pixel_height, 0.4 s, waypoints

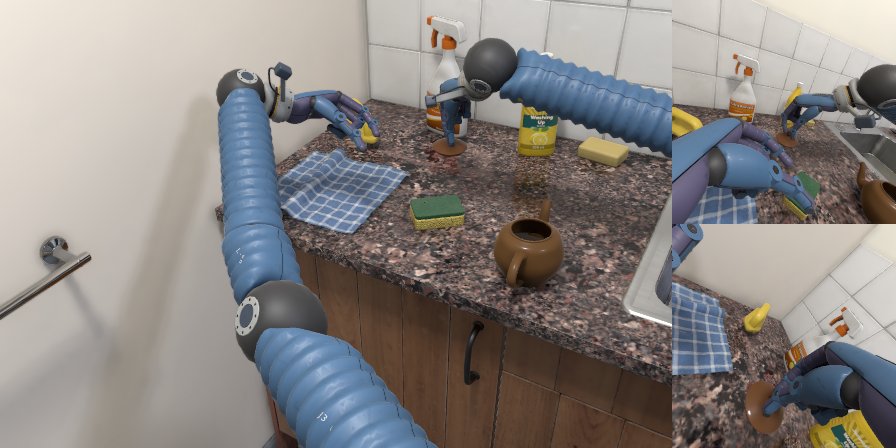R 185 578 1119, -3 98 17, -17 -17 97, 0, tips 16 34 144, 15 61 143, 6 36 76, -9 35 58. L 17 520 1024, 74 50 -45, -52 0 -85, 26, tips 16 -12 144, 15 -70 142, 6 -35 80, -9 -31 71. Camera 702, -4 57 82, 100 7 0

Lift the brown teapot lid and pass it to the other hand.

R438147147500472500500t499512499i501489496m501500497r500500500 L374139181500500500498t499499500i500500500m500501500r500500500
